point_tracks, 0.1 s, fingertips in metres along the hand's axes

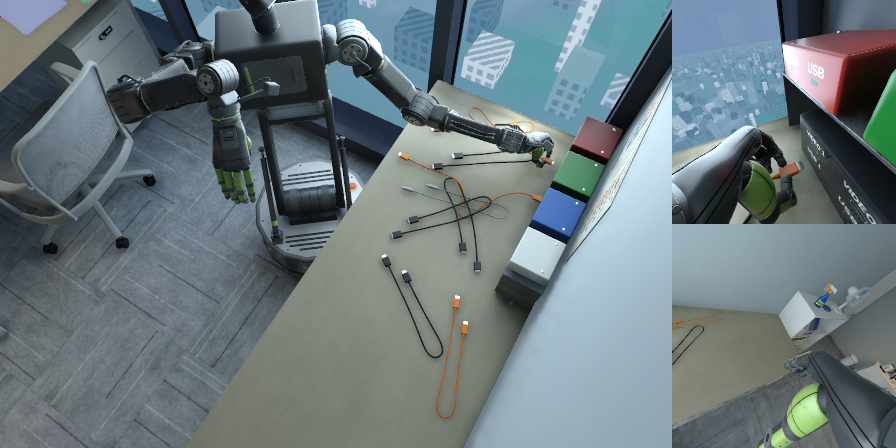R -192 -108 1191, 8 44 89, 10 89 -45, 96, tips 15 -12 123, 21 106 124, 4 106 125, -13 107 122, -28 104 102. L 667 -202 1721, 47 61 64, -57 76 -31, 5, tips 18 -31 108, 18 -57 110, 6 -45 63, -10 -43 56, -22 -42 51. Base. Camera 1526, -8 -44 -89
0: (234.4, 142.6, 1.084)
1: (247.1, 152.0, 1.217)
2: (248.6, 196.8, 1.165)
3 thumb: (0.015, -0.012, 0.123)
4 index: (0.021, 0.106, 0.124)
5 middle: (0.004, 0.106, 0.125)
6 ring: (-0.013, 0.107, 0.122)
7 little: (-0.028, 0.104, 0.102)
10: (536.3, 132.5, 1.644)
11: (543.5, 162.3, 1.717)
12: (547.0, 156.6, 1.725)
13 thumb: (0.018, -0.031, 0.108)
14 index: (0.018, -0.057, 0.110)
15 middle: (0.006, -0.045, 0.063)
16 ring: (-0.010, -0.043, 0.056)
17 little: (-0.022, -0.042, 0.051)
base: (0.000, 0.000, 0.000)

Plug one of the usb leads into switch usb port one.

0: (234.3, 142.6, 1.083)
1: (247.0, 151.9, 1.217)
2: (248.4, 196.8, 1.165)
10: (539.2, 133.5, 1.643)
11: (546.6, 163.0, 1.715)
12: (549.5, 158.4, 1.721)
13 thumb: (0.019, -0.048, 0.097)
14 index: (0.023, -0.035, 0.094)
16 ring: (-0.011, -0.043, 0.056)
17 little: (-0.021, -0.041, 0.051)
